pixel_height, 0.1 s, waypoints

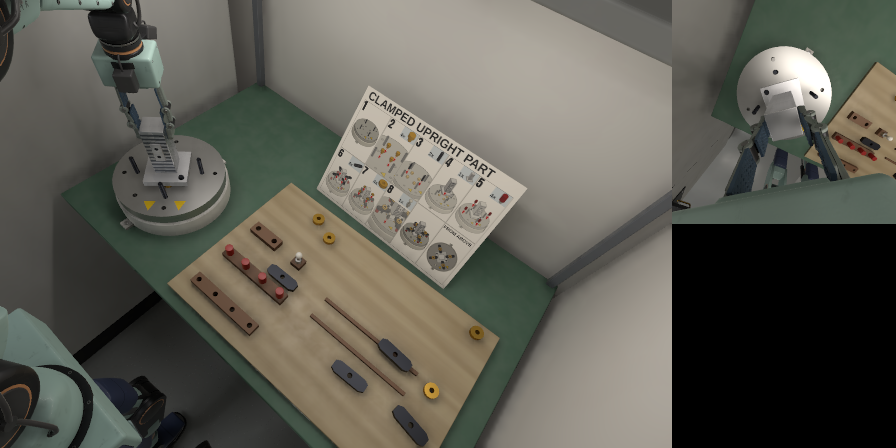R -314 602 608, 0 100 0, 100 0 9, 47. Base. Camera 821, 10 83 55, 99 -12 0

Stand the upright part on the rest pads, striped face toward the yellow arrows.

R152126222500500500490 B500500500
